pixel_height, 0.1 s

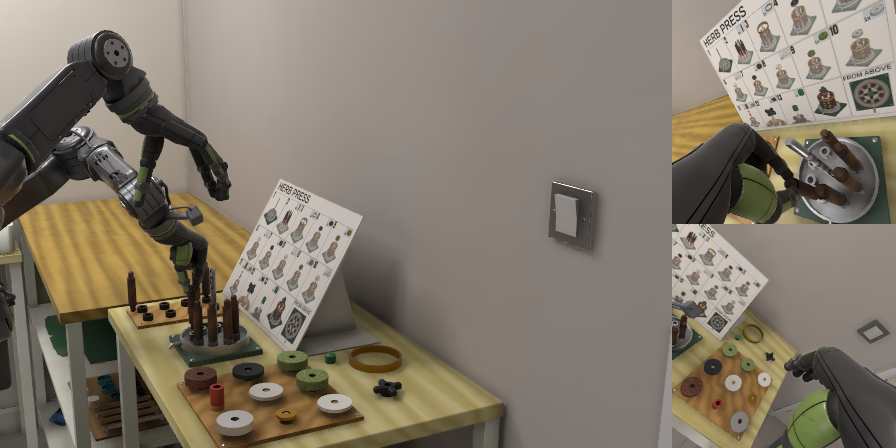R -228 244 1142, 0 100 0, 85 0 52, 96, tips 15 -12 123, 21 106 124, 4 106 125, -13 107 122, -28 104 102. L -275 492 1472, 1 100 2, -48 3 -88, 2, tips 15 -33 124, 17 -55 125, 7 -45 63, -10 -43 56, -22 -42 51. Base. Camera 614, 0 24 97, 100 0 0

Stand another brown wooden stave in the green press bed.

R178194370 L192286118499500500498t501490497i502511496m500500500r500500500l500500500 B500500500
